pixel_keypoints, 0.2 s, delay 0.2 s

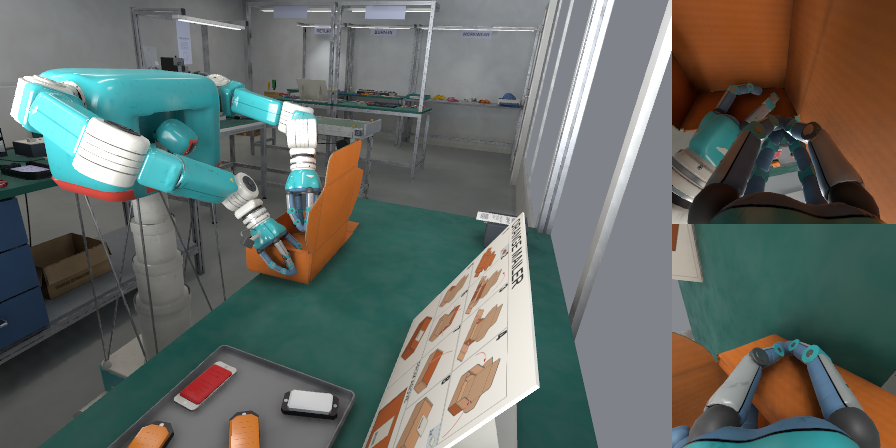R -103 104 917, 56 83 6, -35 17 92, 15, tips 0 -5 125, 6 0 124, 0 24 120, -18 0 121. L -72 2 920, 3 100 -3, 89 -2 45, 0, tips 0 6 125, 8 0 125, 0 -8 124, -8 0 125. Base. Camera 475, 5 -93 -37

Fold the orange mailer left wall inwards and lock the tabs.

R423511505455573510453574495t500518489i478500485m500490496r515500493 L467427494472505494464505494t500494497i490500495m500506496r510500495 B500500500
